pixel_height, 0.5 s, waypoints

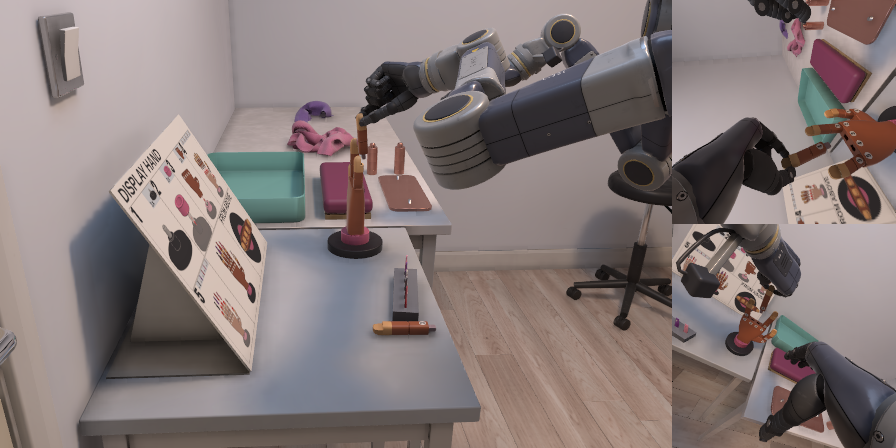R 270 273 1160, -20 98 1, -98 -20 8, 96, tips 15 -12 123, 21 106 124, 4 106 125, -13 107 122, -28 104 102. L 52 230 1057, -82 57 -9, 18 10 -98, 6, tips 15 -32 124, 15 -61 125, 7 -45 62, -10 -43 56, -22 -42 50. Base. Camera 494, 0 38 92, 100 0 0

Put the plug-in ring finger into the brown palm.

R470127221 L360136227487512512494t501490497i501510497m500500500r500501500l500500500 B500500500
